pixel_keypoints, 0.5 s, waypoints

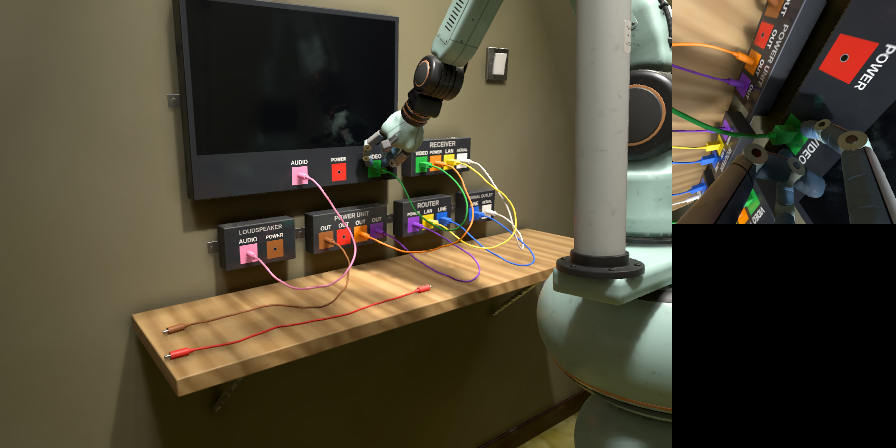R 104 -132 1147, -37 59 71, -39 -80 46, 40, tips 0 28 102, 22 17 147, -23 15 150. Base. Camera 1171, -1 -98 -22

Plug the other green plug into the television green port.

R577361481558432483547406481t500500500i499495500m502497497 B500500500
